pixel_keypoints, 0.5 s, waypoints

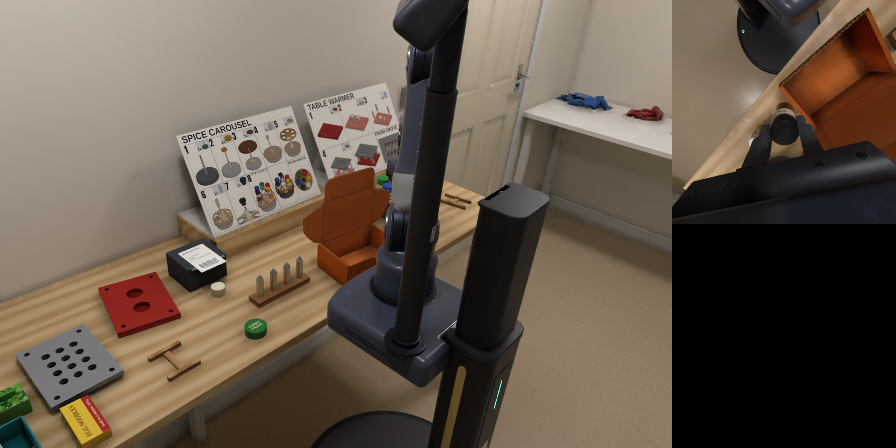R 192 -65 1531, -5 87 50, -97 8 -23, 36. Base. Camera 902, 5 -86 -50

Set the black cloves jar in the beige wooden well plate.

R575372607577425602565427605 B500500500
